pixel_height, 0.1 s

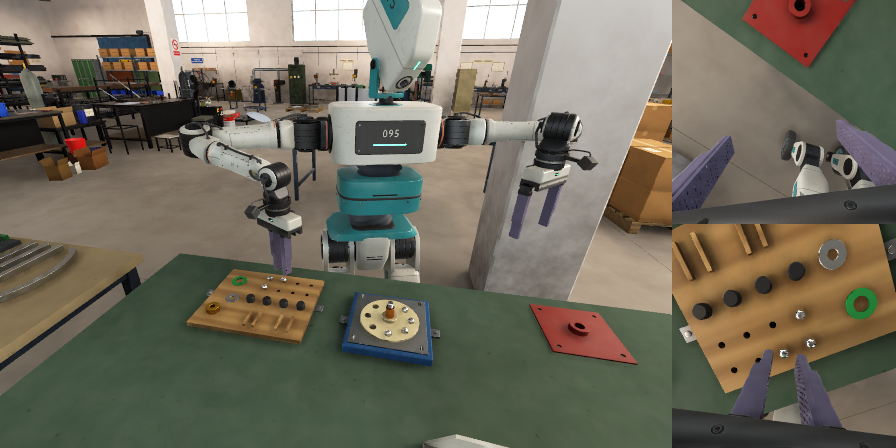R -144 490 744, 1 100 -1, -74 1 67, 28. L 520 372 765, 0 100 0, -85 0 -52, 128. Base. Camera 539, 0 43 90, 100 -1 0

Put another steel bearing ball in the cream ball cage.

R281266049501500501500 L529226167 B500500500
